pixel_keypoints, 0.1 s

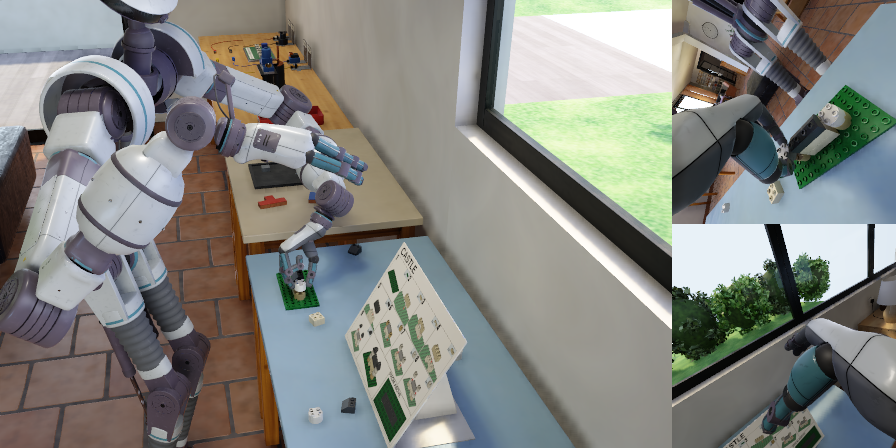R -17 -105 1304, 58 28 77, 76 16 -63, 119, tips 21 -14 152, 30 130 154, 6 130 155. L -102 161 2027, 9 99 6, 98 -10 19, 13, tips 21 -33 153, 23 -79 154, 9 -55 79. Base. Camera 1135, 0 -89 -46

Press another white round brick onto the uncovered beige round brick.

R448374500t500500500 L459521500466584499459585501t502480495i503518495m500500500 B500500500
